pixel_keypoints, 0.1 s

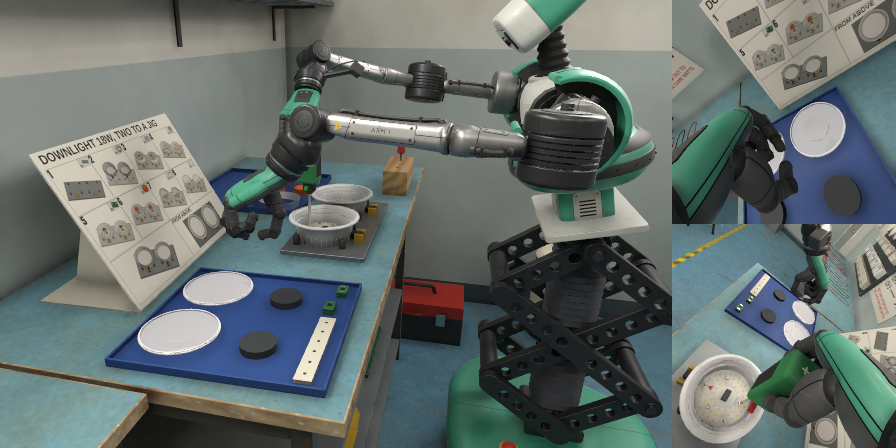R -56 -147 1074, 2 94 34, -24 33 -91, 35, tips 20 23 124, 19 73 125, 3 72 125, -12 64 121, -27 68 109. L -133 29 822, 0 93 36, 100 2 -6, 4, tips 17 -33 106, 18 -61 108, 7 -43 74, -10 -40 66, -21 -39 60. Base. Camera 1229, 0 -93 -36

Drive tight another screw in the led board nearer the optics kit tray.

R471309499476393493470399505t496543480i501470490m501486496r500496499l500500500 L413419500t500500500i500500500m500500500r500500500l500500500 B500500500
